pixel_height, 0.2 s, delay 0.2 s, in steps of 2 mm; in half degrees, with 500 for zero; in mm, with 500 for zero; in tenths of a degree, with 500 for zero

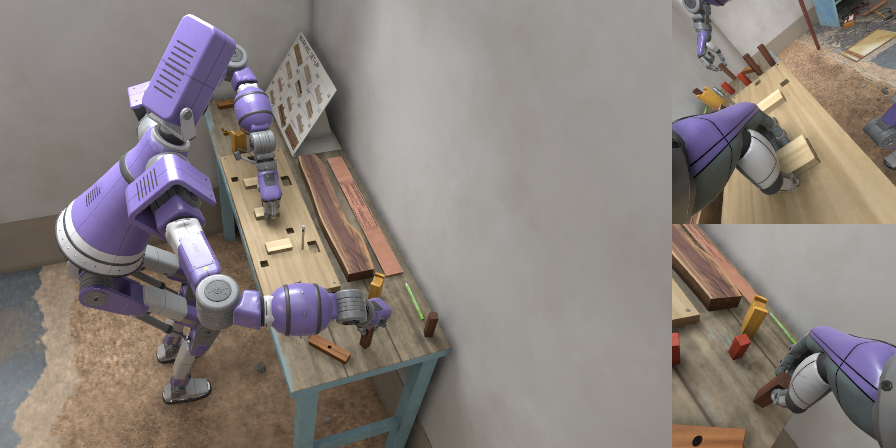R 174 1232 831, 0 100 0, 75 0 66, 17, tips 16 30 124, 23 62 125, 6 62 125, -10 42 57. L -128 1288 1295, 0 100 0, -33 0 95, 37, tips 15 -19 124, 23 -71 125, 6 -71 125, -10 -43 56. Base. Camera 2107, 5 72 70, 100 -7 0

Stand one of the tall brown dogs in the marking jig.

R357303466500476500486t502520493i499491497m499490496r500501499 L266206419500500500511t500506500i500493500m500493500r500501502 B500500500
